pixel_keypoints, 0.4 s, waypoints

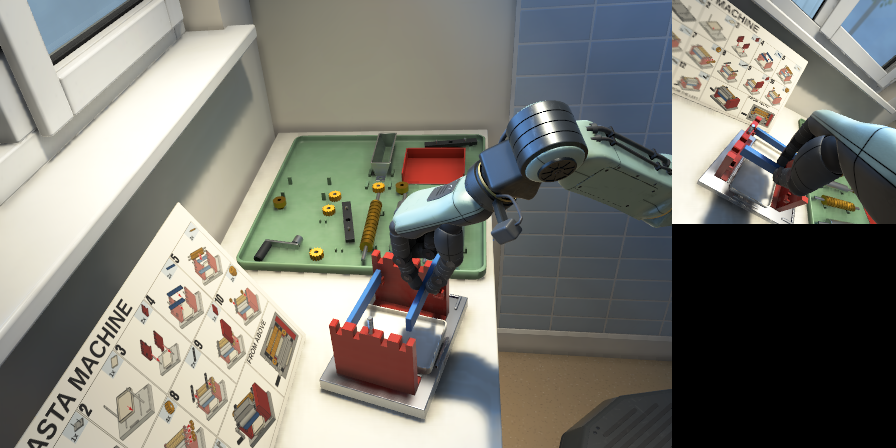R 121 77 823, 5 80 60, -89 -23 39, 0, tips 19 45 148, 22 67 150, 9 54 76, -14 52 68. Base. Camera 720, -11 -80 -59

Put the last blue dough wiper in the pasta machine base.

R590493513594599512580593512t501507498i501494497m500500500r500500500
